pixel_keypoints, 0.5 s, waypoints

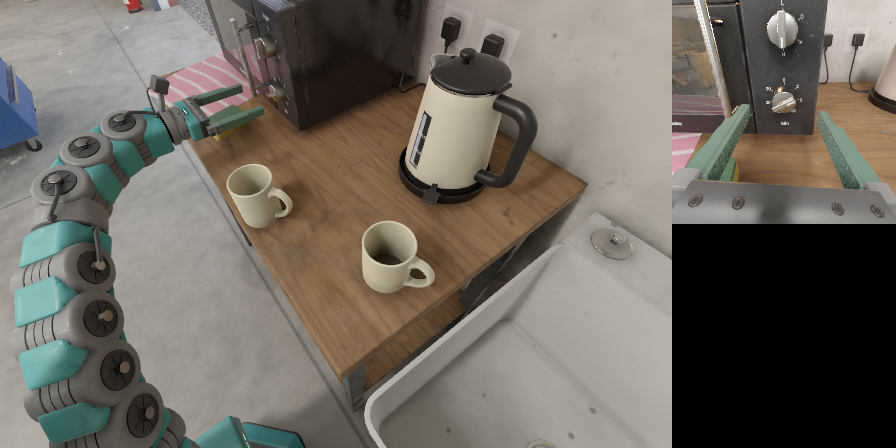R -188 -262 671, 79 -47 40, 61 68 -40, 80. Camera 1386, -6 -59 -81

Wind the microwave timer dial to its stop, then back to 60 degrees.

R320352444371303451393342447
